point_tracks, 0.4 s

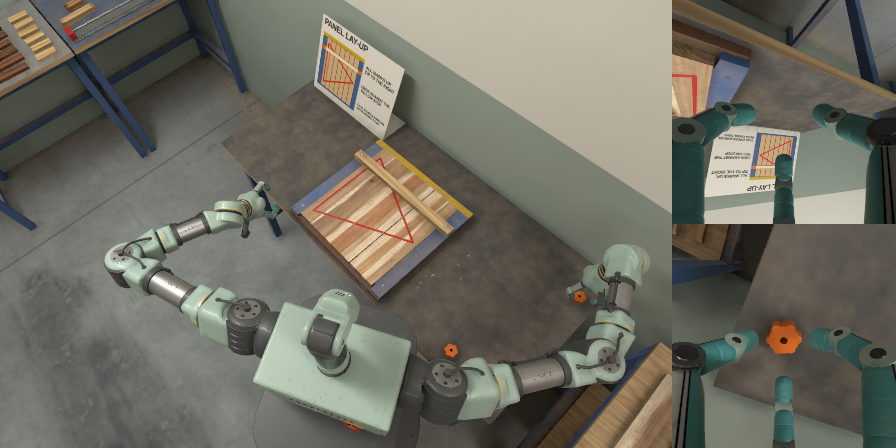R 731 201 1255, 8 47 88, -61 -67 42, 52, tips 0 -34 147, 30 17 146, -29 17 146. L -232 -79 1399, 28 -23 93, -91 25 33, 58, tips 0 37 146, 32 -18 146, -31 -18 146. Base. Camera 2163, -8 -47 -88
0: (602.8, 276.7, 1.149)
1: (594.0, 300.6, 1.240)
2: (573.1, 282.4, 1.270)
3: (0.000, -0.034, 0.147)
4: (0.030, 0.017, 0.146)
5: (-0.029, 0.017, 0.146)
10: (247.3, 206.0, 1.287)
11: (254.5, 202.1, 1.412)
12: (274.6, 195.7, 1.386)
13: (0.000, 0.037, 0.146)
14: (0.032, -0.018, 0.146)
15: (-0.031, -0.018, 0.146)
base: (0.000, 0.000, 0.000)

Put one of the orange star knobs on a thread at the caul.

0: (597.6, 280.5, 1.176)
1: (589.6, 303.6, 1.267)
2: (568.8, 285.9, 1.297)
3: (0.000, -0.035, 0.147)
5: (-0.030, 0.017, 0.146)
10: (247.4, 206.0, 1.287)
11: (254.5, 202.1, 1.412)
12: (274.7, 195.7, 1.386)
14: (0.032, -0.018, 0.147)
15: (-0.032, -0.018, 0.146)
